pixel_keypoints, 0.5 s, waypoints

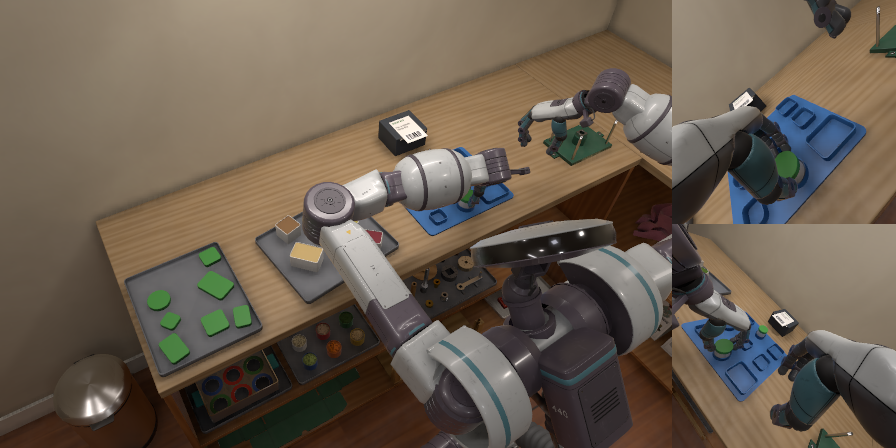R 572 -226 1573, 2 65 76, -76 -48 43, 52, tips 21 22 153, 34 94 155, 9 94 155. L 387 -88 1636, 1 65 76, 23 74 -63, 41, tips 21 -26 153, 34 -87 154, 8 -86 153. Base. Camera 1248, -1 -65 -76

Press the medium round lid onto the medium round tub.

R711329502713389500687371503t500499500i500500500m500500500 L637411501635467499625442503t500501500i500499500m500499500 B500500500
